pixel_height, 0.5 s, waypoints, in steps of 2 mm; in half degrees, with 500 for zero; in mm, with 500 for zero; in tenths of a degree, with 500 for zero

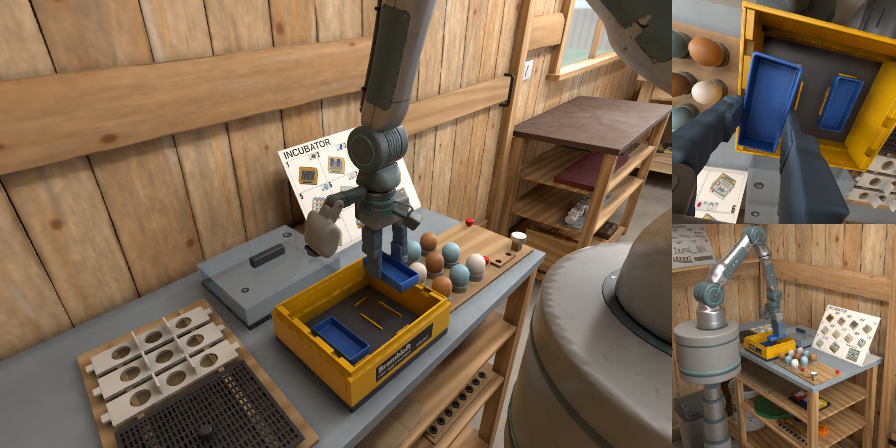R 58 448 616, 0 100 0, -81 0 -59, 49. Base. Camera 1420, -2 49 87, 100 5 0

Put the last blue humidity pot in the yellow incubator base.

R366302452499489500494 B500500500
